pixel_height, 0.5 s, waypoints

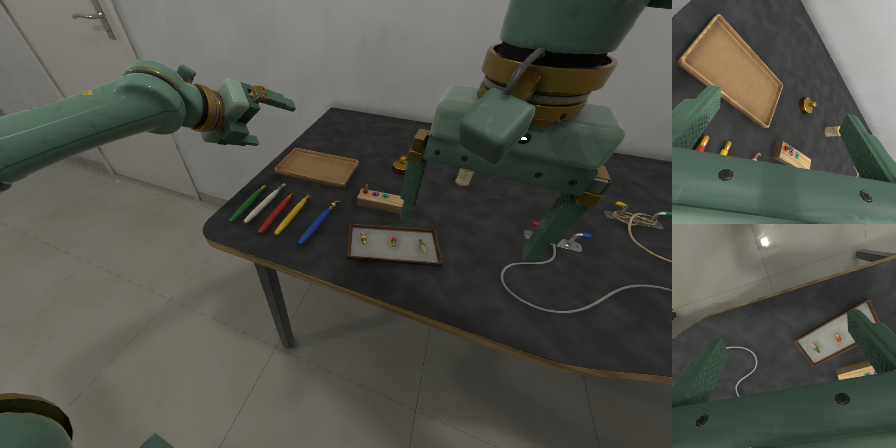R 132 192 195, 0 100 0, -89 0 45, 110. L -133 233 529, 55 47 69, 74 -66 -14, 110. Camera 414, 0 70 72, 100 0 0

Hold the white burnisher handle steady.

R466225222 L260142149479513553500
